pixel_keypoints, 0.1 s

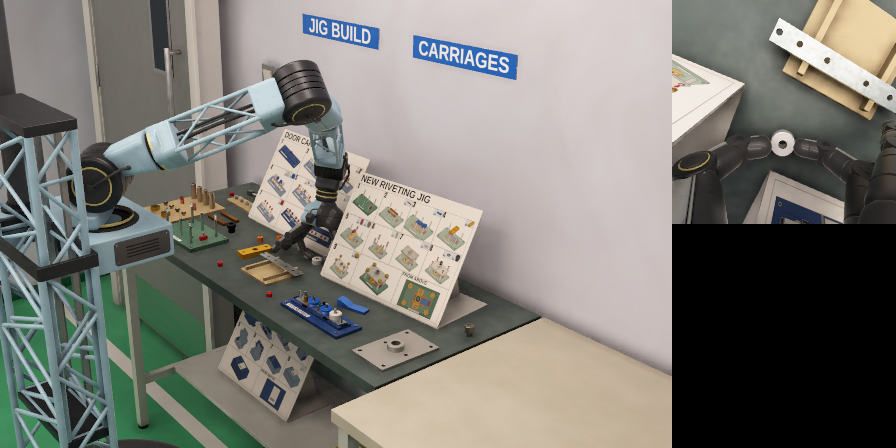R -53 104 2491, -14 97 21, -88 -22 42, 25, tips 0 -27 158, 30 122 159, 0 21 159, -30 121 160. Base. Camera 1011, 0 -93 -36

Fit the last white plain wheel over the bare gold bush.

R486492500485556501475552499t500505498i500492506m500491496r500492506 B500500500
